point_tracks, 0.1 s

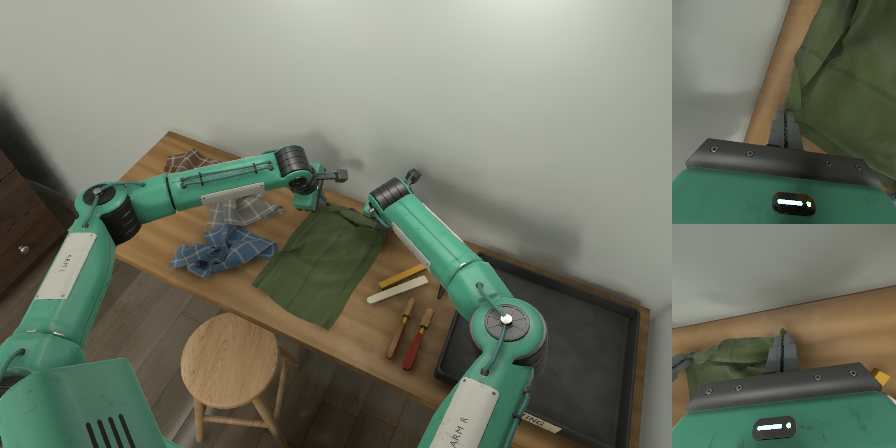R 128 2 1127, 8 24 97, 90 40 -18, 2. L -37 -58 1168, 26 31 91, -21 94 -26, 2. Base. Camera 927, 0 -60 -80
0: (388.7, 210.5, 1.011)
1: (383.1, 222.0, 1.129)
2: (391.3, 225.6, 1.125)
10: (305.1, 181.7, 1.058)
11: (319.5, 204.2, 1.165)
12: (321.4, 196.1, 1.170)
base: (0.000, 0.000, 0.000)

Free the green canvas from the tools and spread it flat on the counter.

0: (389.8, 208.1, 1.016)
1: (385.0, 219.5, 1.134)
2: (392.5, 222.7, 1.130)
10: (306.8, 180.3, 1.062)
11: (321.3, 201.8, 1.170)
12: (323.0, 194.4, 1.175)
